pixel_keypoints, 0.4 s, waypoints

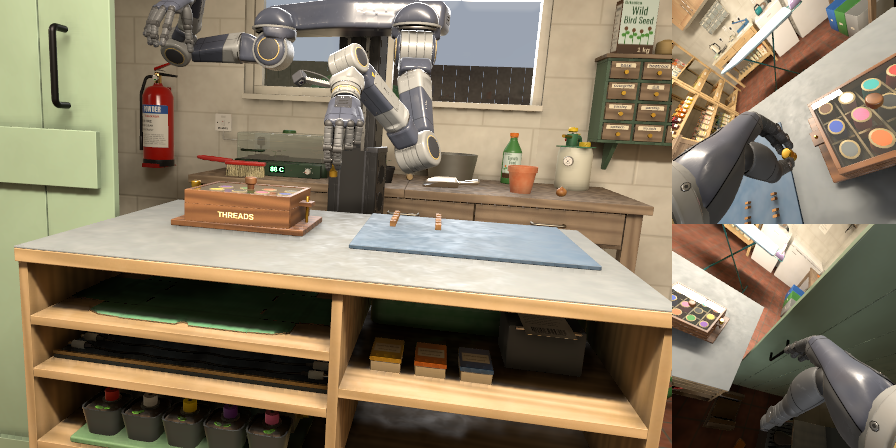R -393 -440 1355, -5 98 18, -36 15 -92, 96, tips 15 -12 123, 21 106 124, 4 106 125, -13 107 122, -28 104 102. L -5 -122 1106, -5 98 17, 6 -17 98, 10, tips 15 -35 124, 24 -60 126, 6 -61 125, -10 -43 56, -22 -42 51. Base. Camera 1115, 5 -98 -18

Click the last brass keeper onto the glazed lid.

R340156500354237500325227500t500500500 L473336479471428474471429483t502483494i498510497m501507497r500500500l501500500 B500500500
